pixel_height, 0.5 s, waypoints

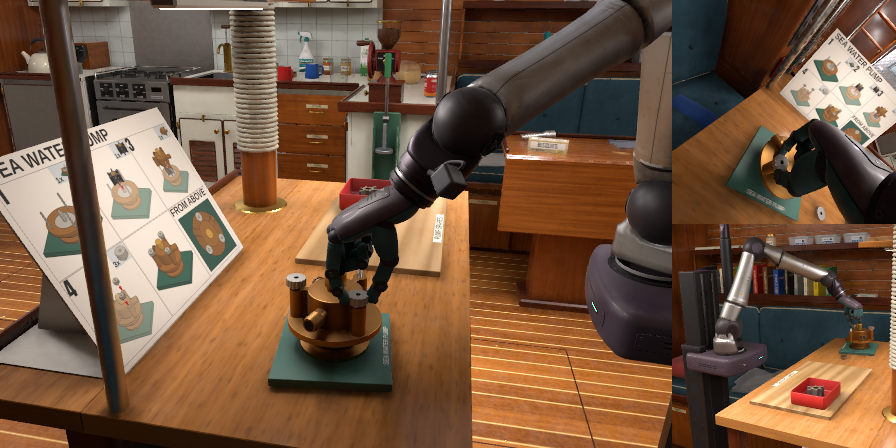R 30 321 604, -1 100 0, -100 0 9, 7, tips 12 32 124, 19 63 125, 7 45 63, -10 41 57, -22 41 52. Base. Camera 432, 0 36 93, 100 -1 0

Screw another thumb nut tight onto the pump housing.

R358294111500518500493t509528489i501473488m500500500r500501499l500500500 B500500500
